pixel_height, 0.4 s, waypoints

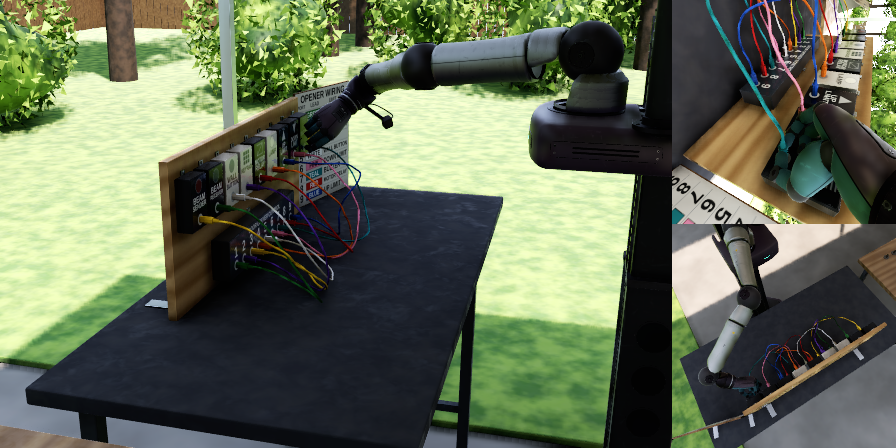R -68 463 2045, -70 66 26, -23 13 -96, 2, tips 20 34 105, 18 57 107, 7 45 63, -10 44 55, -22 42 51. Base. Camera 645, 0 31 95, 100 0 0

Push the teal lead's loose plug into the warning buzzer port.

R305148181500500500498t500513494i503487493m500500500r500500500l501500500 B500500500
